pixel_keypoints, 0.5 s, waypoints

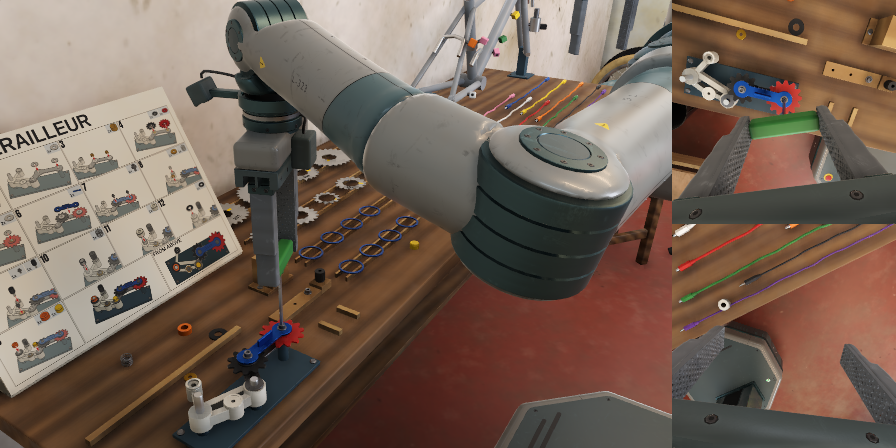R 606 -410 1466, 0 89 46, 93 -17 33, 128. L -69 40 759, -1 89 46, 20 -45 87, 71. Base. Camera 1323, 0 -89 -46

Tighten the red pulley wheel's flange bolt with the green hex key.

R770154500 L438412502457528494427576511 B500500500
